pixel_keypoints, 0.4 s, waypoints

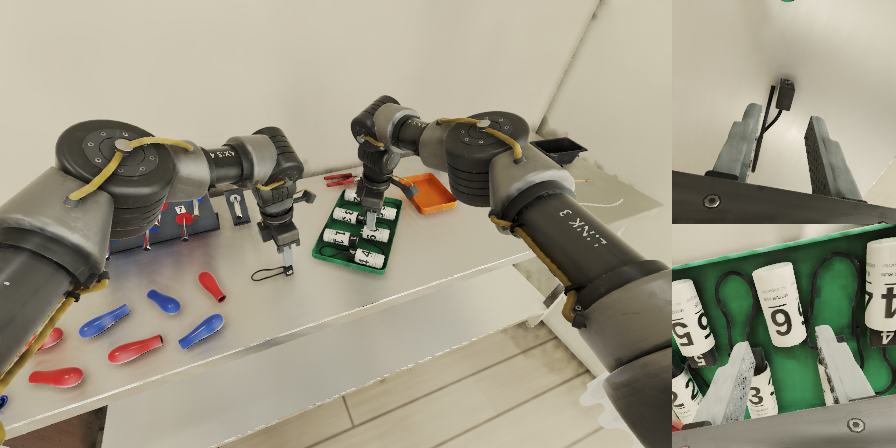R 98 -17 802, 2 65 76, -27 73 -62, 48. L -123 73 721, 0 72 69, 48 61 -63, 34. Camera 624, 0 -73 -69

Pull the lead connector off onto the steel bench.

R540419457539461463534488460 L439468457450540460442517463
